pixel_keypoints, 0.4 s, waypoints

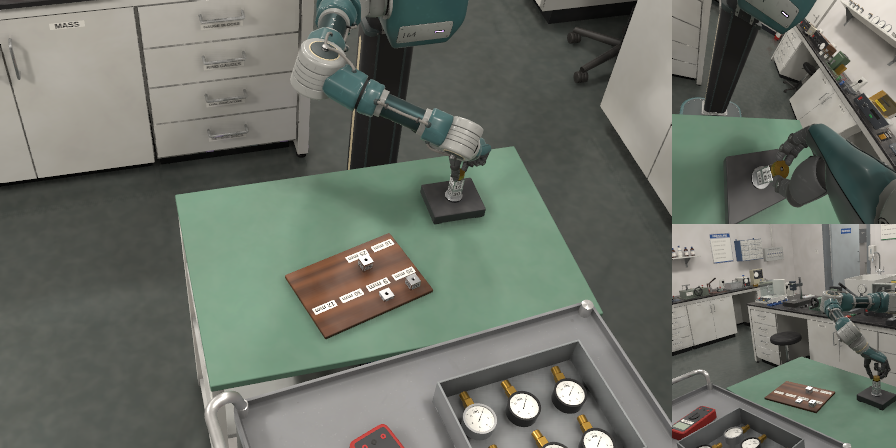R 272 -117 2031, -6 65 75, 45 -66 61, 19, tips 13 31 123, 24 64 125, 7 66 124, -10 41 57, -21 41 52. Base. Camera 2351, 5 -66 -75

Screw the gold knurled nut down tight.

R629361500615420505625418495t507530488i498486495m499484494r500502499l500501499 B500500500
